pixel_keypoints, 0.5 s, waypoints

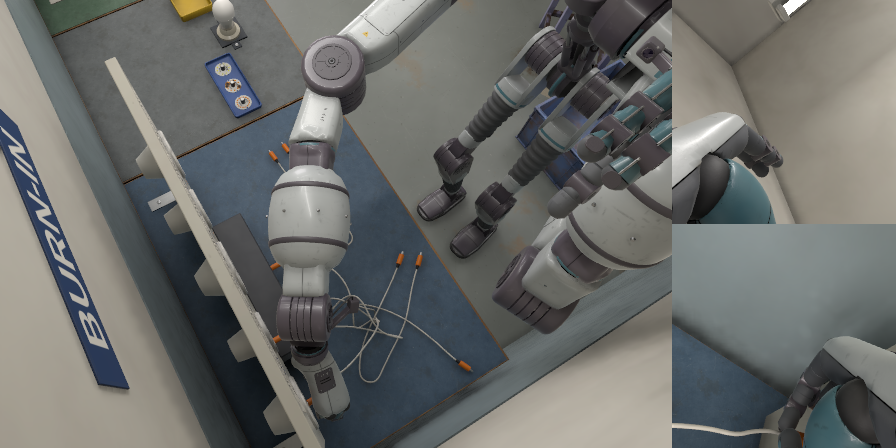R -29 342 1047, -18 41 89, 37 87 -32, 0, tips 22 49 134, 28 66 137, 9 56 81. L 198 -34 418, -80 60 4, 20 20 96, 119, tips 21 14 152, 30 -130 154, 6 -130 154. Base. Camera 2021, 2 -35 -94

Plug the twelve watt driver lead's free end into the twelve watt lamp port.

R497741489480749487483763487t503511494i502490493m500500498 L862299501t500500500i500500500m500500500 B500500500
